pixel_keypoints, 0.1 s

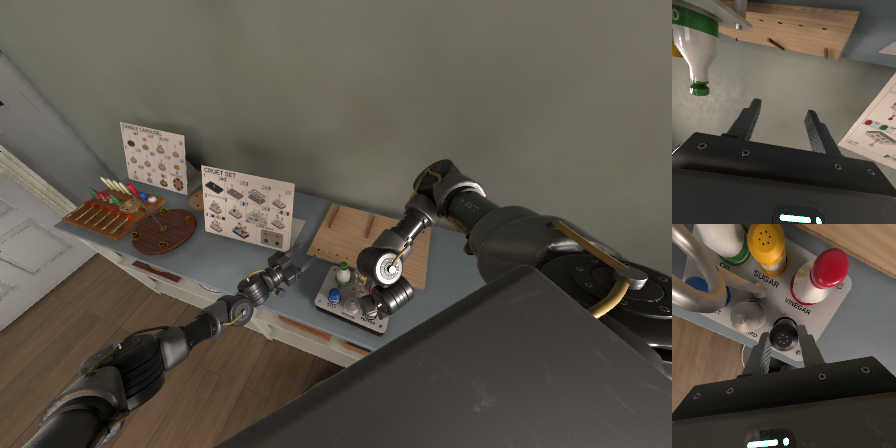R 115 256 707, -7 46 89, 95 -23 19, 36. L -105 101 794, 67 -46 58, -74 -52 44, 62. Base. Camera 815, 0 -65 -76

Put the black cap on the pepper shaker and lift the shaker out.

R544612515528625513542618511 L441571501 B500500500
